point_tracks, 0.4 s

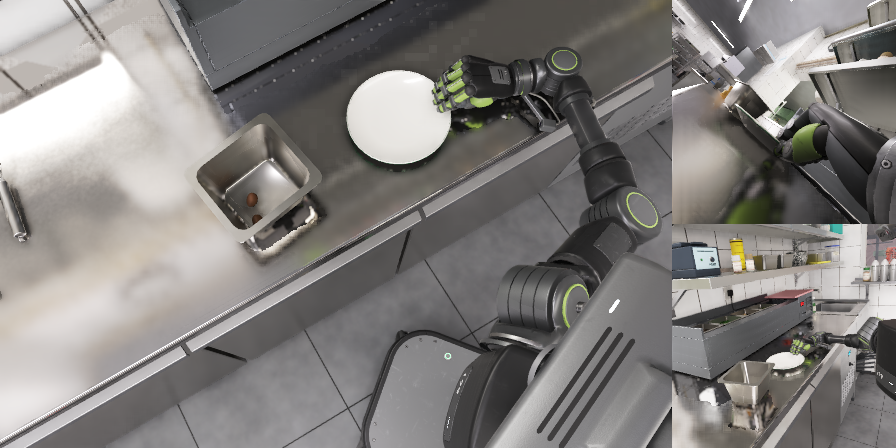R 194 -217 1048, -77 30 57, -62 -13 -77, 0, tips 16 40 113, 25 53 110, 8 56 114, -11 58 111, -28 53 98. Camera 1843, -4 -29 -96
0: (503.3, 74.6, 0.980)
1: (444.4, 105.3, 1.056)
2: (439.1, 102.1, 1.040)
3: (0.016, 0.040, 0.113)
4: (0.025, 0.053, 0.110)
5: (0.008, 0.056, 0.114)
6: (-0.011, 0.058, 0.111)
7: (-0.028, 0.053, 0.098)

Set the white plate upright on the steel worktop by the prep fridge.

0: (502.2, 76.4, 0.985)
1: (443.9, 107.1, 1.061)
2: (438.6, 104.0, 1.046)
3: (0.025, 0.073, 0.096)
4: (0.021, 0.037, 0.102)
5: (0.006, 0.047, 0.109)
6: (-0.011, 0.055, 0.109)
7: (-0.028, 0.052, 0.098)
